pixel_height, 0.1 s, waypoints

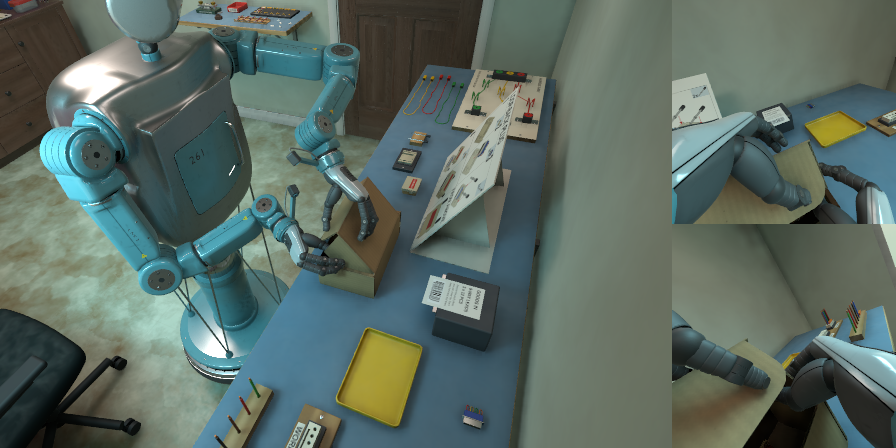R -35 685 571, 95 25 -20, -18 -11 -98, 0, tips 13 39 124, 17 52 125, 4 52 125. L -19 629 608, -18 87 -47, -91 3 40, 67, tips 15 -4 125, 21 -86 125, 4 -87 126. Base. Camera 783, -4 71 71, 100 6 0

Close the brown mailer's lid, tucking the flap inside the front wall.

R339261093500499502500t500516493i503483493m500497499 L347230148499496497481t499501500i500512500m500512500 B500499500
